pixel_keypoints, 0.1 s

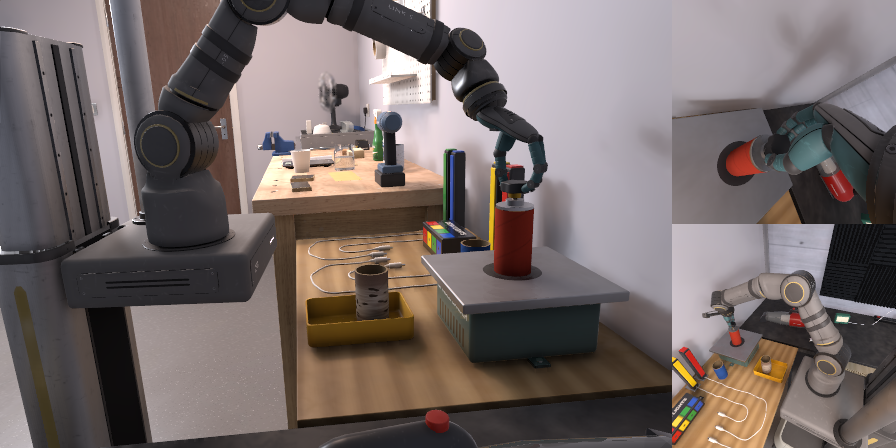R 268 -61 708, 3 97 25, 57 19 -80, 30, tips 14 19 104, 18 60 105, 3 62 105. Base. Camera 365, -5 -97 -24

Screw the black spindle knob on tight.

R682312500674434495684439503t501506499i500496500m500498500 B500500500
